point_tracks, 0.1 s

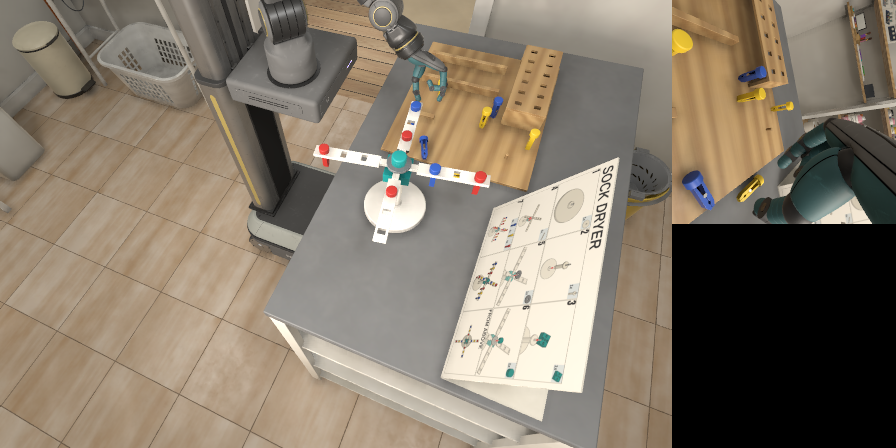R 220 -300 970, 4 81 58, 100 1 -9, 23, tips 13 15 104, 13 63 105, 5 37 63. Base. Camera 1717, -7 -49 -87
0: (433.0, 41.7, 0.900)
1: (419.1, 96.1, 0.972)
2: (437.4, 95.8, 0.968)
3: (0.013, 0.015, 0.104)
4: (0.013, 0.063, 0.105)
5: (0.005, 0.037, 0.063)
base: (0.000, 0.000, 0.000)

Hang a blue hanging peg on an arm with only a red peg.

0: (432.5, 47.2, 0.914)
1: (419.0, 100.4, 0.986)
2: (437.1, 100.1, 0.982)
5: (0.005, 0.037, 0.062)
